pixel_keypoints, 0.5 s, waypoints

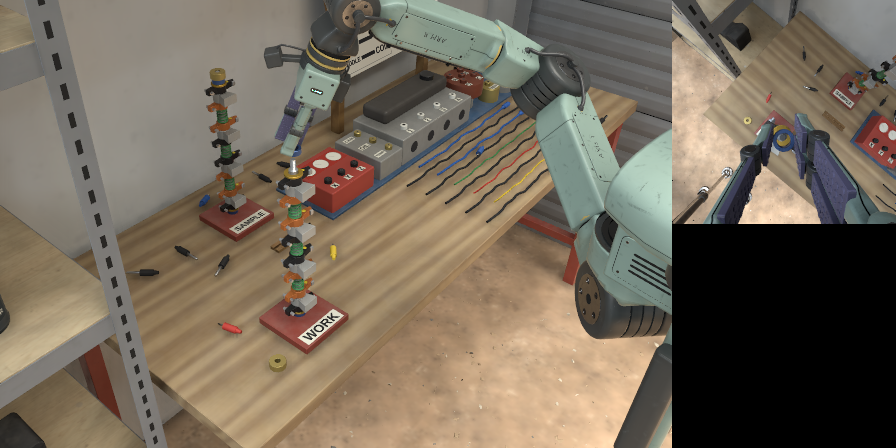R -72 -135 1086, -38 69 62, 2 -66 75, 24. Base. Camera 1674, 0 -79 -61

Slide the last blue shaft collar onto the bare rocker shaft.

R481310520454410521455388517 B500499500
